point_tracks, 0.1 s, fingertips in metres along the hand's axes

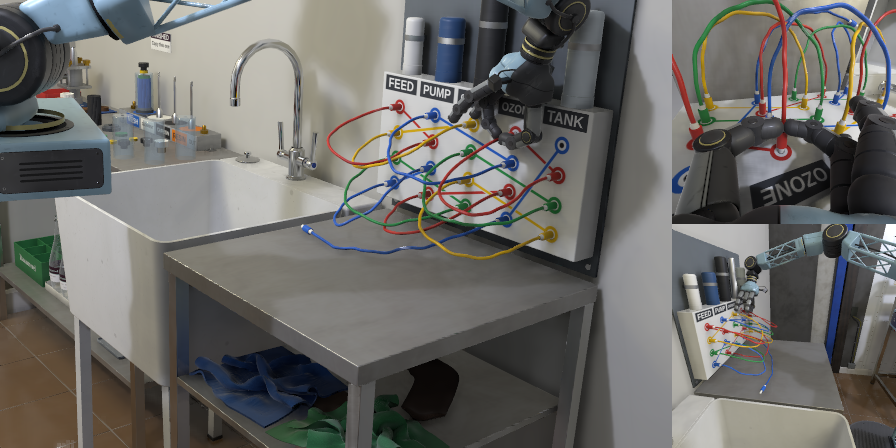R 308 -161 1654, -25 77 59, -58 -61 54, 0, tips 0 -13 159, 30 94 177, 0 9 161, -30 94 177. Base. Camera 1436, 5 -95 -30
0: (522.1, 83.1, 1.583)
1: (501.6, 140.7, 1.648)
2: (494.5, 134.8, 1.659)
3 thumb: (0.000, -0.013, 0.159)
4 index: (0.030, 0.094, 0.177)
5 middle: (0.000, 0.009, 0.161)
6 ring: (-0.030, 0.094, 0.177)
base: (0.000, 0.000, 0.000)

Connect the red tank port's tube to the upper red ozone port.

0: (523.0, 80.9, 1.582)
1: (502.9, 138.7, 1.648)
2: (495.7, 132.8, 1.659)
3 thumb: (0.000, 0.009, 0.142)
5 middle: (0.000, -0.024, 0.134)
